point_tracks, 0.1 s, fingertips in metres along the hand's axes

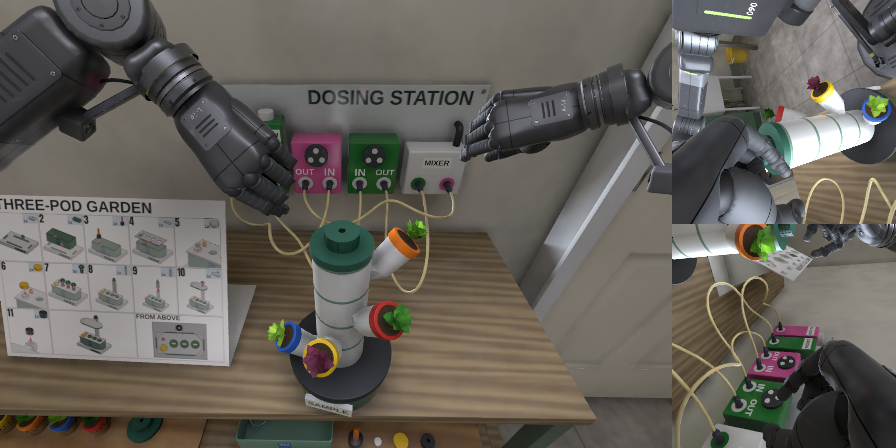R 222 -106 471, -14 13 98, -99 4 -14, 13, tips 15 27 124, 15 67 126, 6 43 74, -10 40 66, -21 39 59. L -77 -35 385, 41 35 84, -49 -69 53, 12, tips 15 -28 124, 16 -67 125, 6 -43 74, -10 -41 66, -21 -39 60. Base. Head 0 33. Camera 548, 0 -79 -61
0: (540.6, 118.9, 0.353)
1: (488.4, 154.6, 0.473)
2: (468.6, 154.7, 0.468)
3 thumb: (0.015, 0.027, 0.124)
4 index: (0.015, 0.067, 0.126)
5 middle: (0.006, 0.043, 0.074)
6 ring: (-0.010, 0.040, 0.066)
7 little: (-0.021, 0.039, 0.059)
10: (199.1, 140.5, 0.284)
11: (269.1, 187.1, 0.394)
12: (278.9, 203.6, 0.376)
13 thumb: (0.015, -0.028, 0.124)
14 index: (0.016, -0.067, 0.125)
15 middle: (0.006, -0.043, 0.074)
16 ring: (-0.010, -0.041, 0.066)
17 little: (-0.021, -0.039, 0.060)
base: (0.000, 0.000, 0.000)
head: (0.000, 0.577)

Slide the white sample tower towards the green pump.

0: (582.7, 117.0, 0.333)
1: (519.1, 154.9, 0.453)
2: (498.2, 156.2, 0.449)
3 thumb: (0.015, 0.027, 0.125)
6 ring: (-0.010, 0.040, 0.065)
7 little: (-0.021, 0.040, 0.059)
10: (194.9, 149.3, 0.272)
11: (282.3, 203.2, 0.368)
12: (289.2, 220.0, 0.345)
13 thumb: (0.015, -0.027, 0.124)
14 index: (0.015, -0.066, 0.125)
16 ring: (-0.010, -0.041, 0.065)
17 little: (-0.021, -0.039, 0.059)
